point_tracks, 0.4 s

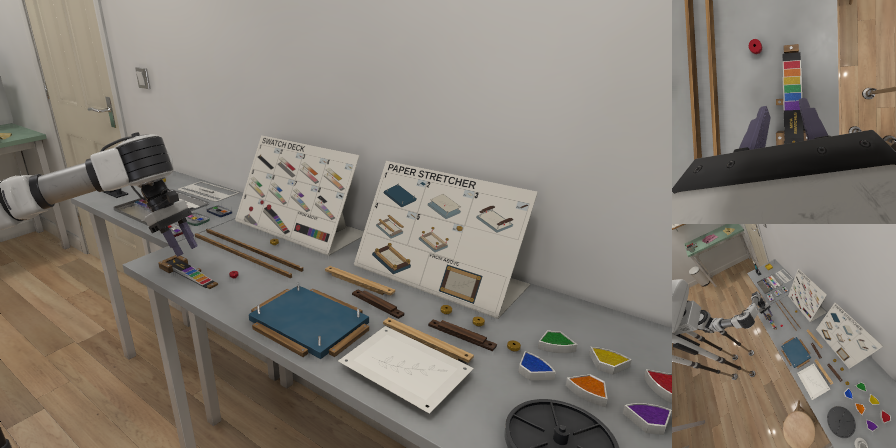R -408 64 1380, 45 89 12, -51 36 -78, 42. Base. Camera 680, -3 -91 -41
0: (163.2, 207.2, 1.366)
1: (193.0, 242.2, 1.404)
2: (176.1, 251.2, 1.356)
base: (0.000, 0.000, 0.000)

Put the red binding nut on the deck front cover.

0: (176.9, 205.2, 1.330)
1: (202.6, 240.4, 1.393)
2: (191.1, 250.4, 1.338)
